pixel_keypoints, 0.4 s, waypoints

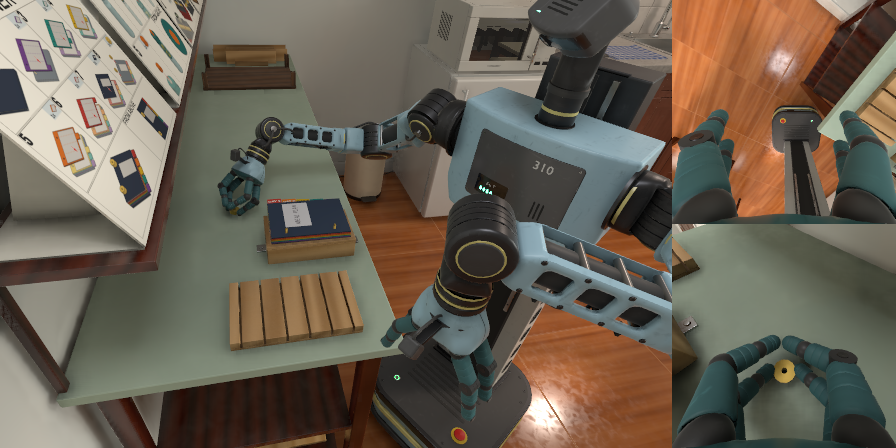R -268 -45 1030, -42 90 -12, -86 -36 37, 1, tips 19 -11 128, 19 6 127, -19 18 131, -19 -18 130. L 130 185 530, -5 78 62, -67 -49 56, 112, tips 19 66 131, 19 -66 131, -19 -66 131, -19 66 131. Base. Camera 1449, 6 -78 -62

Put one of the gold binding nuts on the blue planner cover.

R420398491404462489395457492t500501500i500500501m500487496r500512496 L618619500559660500639762500 B500500500
